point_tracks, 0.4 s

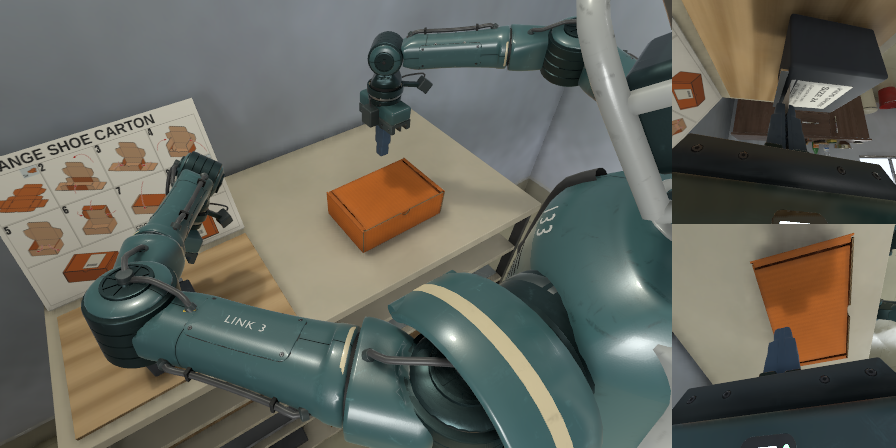R 101 -163 887, 4 69 73, 53 60 -60, 0. L -314 97 718, -46 85 27, 53 50 -68, 1. Base. Camera 696, -4 -68 -73
0: (383.7, 97.5, 0.799)
1: (378.7, 145.6, 0.893)
2: (384.2, 150.1, 0.881)
10: (180.4, 220.1, 0.685)
11: (157.6, 281.7, 0.711)
12: (154.9, 274.7, 0.725)
base: (0.000, 0.000, 0.000)

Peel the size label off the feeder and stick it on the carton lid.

0: (383.8, 97.5, 0.800)
1: (378.8, 145.6, 0.893)
2: (384.3, 150.1, 0.881)
10: (180.5, 220.4, 0.685)
11: (157.7, 282.2, 0.710)
12: (155.0, 275.3, 0.724)
